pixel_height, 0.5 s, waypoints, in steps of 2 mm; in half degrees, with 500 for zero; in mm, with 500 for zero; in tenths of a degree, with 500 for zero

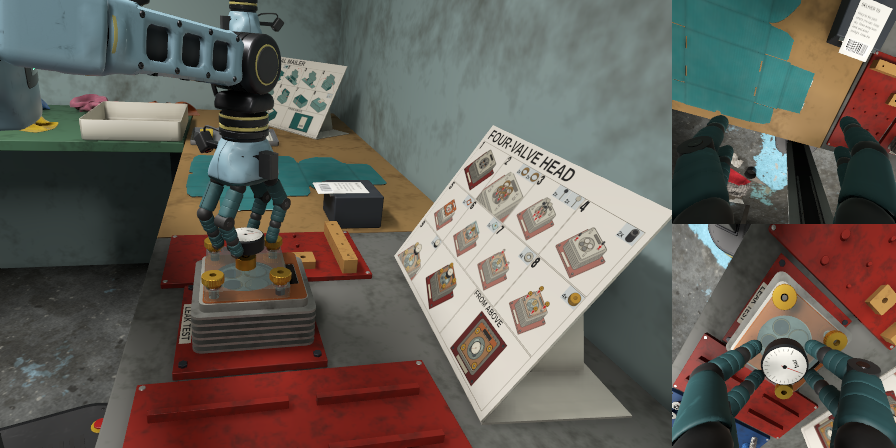R -104 269 586, 0 100 0, 62 0 79, 43, tips 19 -30 131, 19 29 131, -19 30 131, -19 -30 131. L -197 123 1111, 0 100 0, 48 0 -88, 112, tips 19 66 131, 19 -66 131, -19 -66 131, -19 66 131. Base. Camera 1213, 3 38 92, 100 -7 0

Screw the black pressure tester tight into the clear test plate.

R244235472500516500490t500506500i500496501m500494500r500506500 L243076545 B500500500
